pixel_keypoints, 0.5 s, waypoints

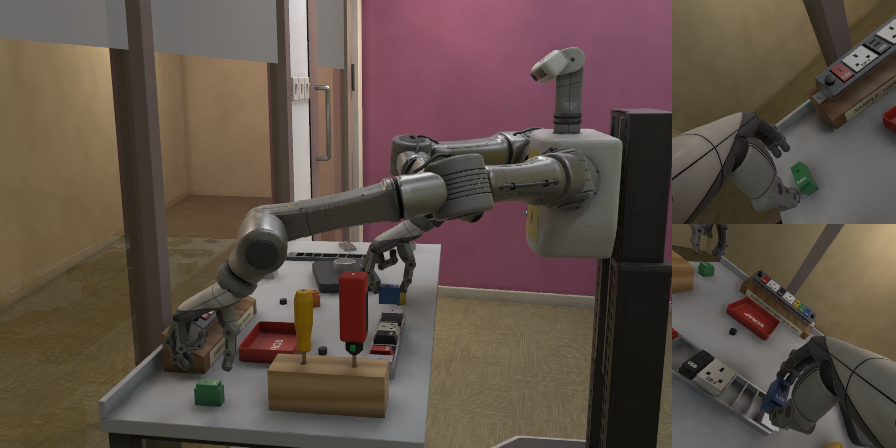R 114 133 1427, 1 98 21, -99 -2 16, 40, tips 14 22 134, 26 78 135, 7 79 135, -11 47 60. L -213 225 1105, 2 98 20, 98 2 -19, 54, tips 13 -16 134, 26 -86 135, 7 -86 136, -11 -44 71. Base. Camera 1325, -2 -98 -21

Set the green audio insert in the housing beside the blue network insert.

R552510500563592501542591499t500518496i499491498m499492498r500499500 L368635510395738511350734510t500500500i500500500r500500500 B500500500
